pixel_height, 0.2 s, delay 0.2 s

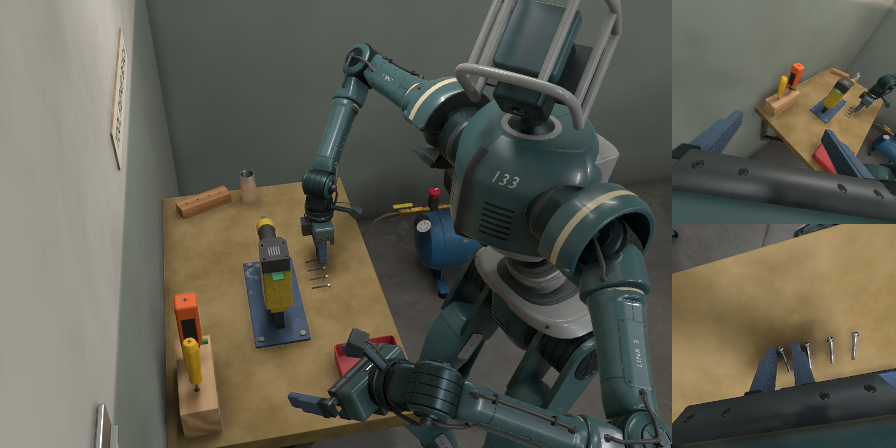R -48 1127 1352, 1 100 0, 20 0 -98, 20. L -25 810 701, -66 50 56, 64 -1 77, 110. Base. Camera 1147, -1 61 79, 100 1 0

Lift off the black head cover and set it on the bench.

R314243081 L324373337 B500500500
